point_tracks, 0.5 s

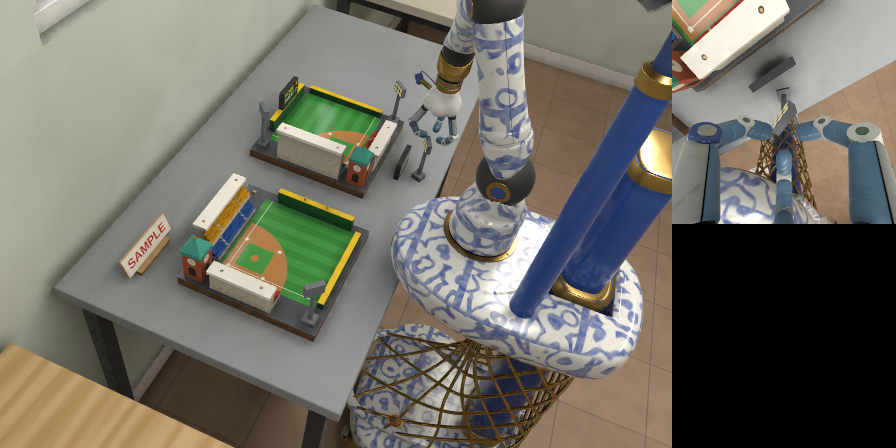R 238 -215 1528, -12 66 74, 99 0 15, 29, tips 0 -23 133, 19 12 132, -20 11 132. Base. Camera 1934, 12 -66 -74
0: (443.5, 96.2, 1.439)
1: (421.9, 135.5, 1.525)
2: (441.1, 136.0, 1.532)
3: (0.000, -0.023, 0.133)
4: (0.019, 0.012, 0.132)
5: (-0.020, 0.011, 0.132)
base: (0.000, 0.000, 0.000)

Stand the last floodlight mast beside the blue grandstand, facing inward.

0: (440.9, 104.0, 1.464)
1: (419.7, 141.8, 1.551)
2: (439.0, 142.8, 1.557)
5: (-0.020, 0.012, 0.132)
